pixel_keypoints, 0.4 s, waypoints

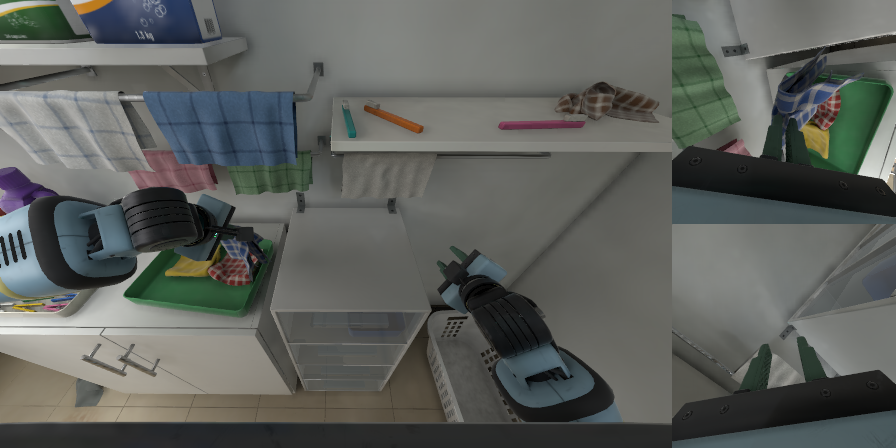R 263 80 521, 7 -32 95, -52 79 30, 35. L -240 19 506, -4 11 99, -38 92 -12, 7. Base. Head 0 43. Camera 1397, 0 -73 -68

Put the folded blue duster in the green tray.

R638595499 L296507554331523538335503540 B500500500
